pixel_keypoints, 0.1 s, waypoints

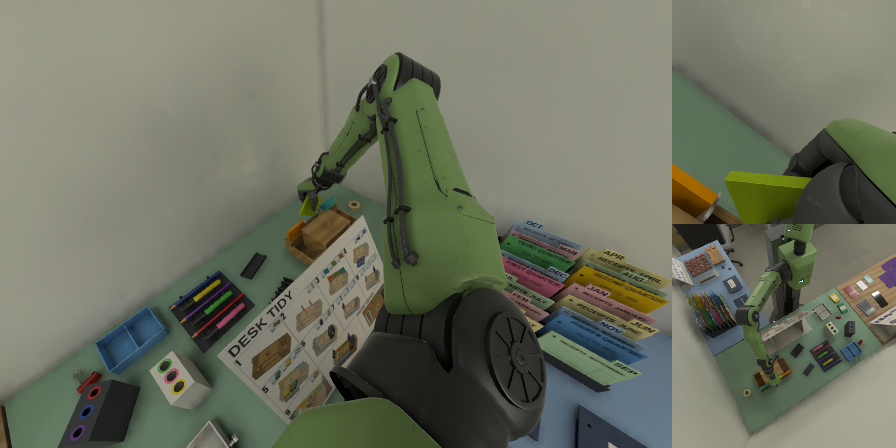R -87 -64 796, 7 64 77, -76 -47 46, 5, tips 17 36 125, 23 57 125, 6 56 124, -10 43 56. Base. Head -49 46. Camera 671, 0 -70 -72

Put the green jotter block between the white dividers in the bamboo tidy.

R469434502476474506473472500t498514495i499494497m500493497r500499500 B500500500 E502500
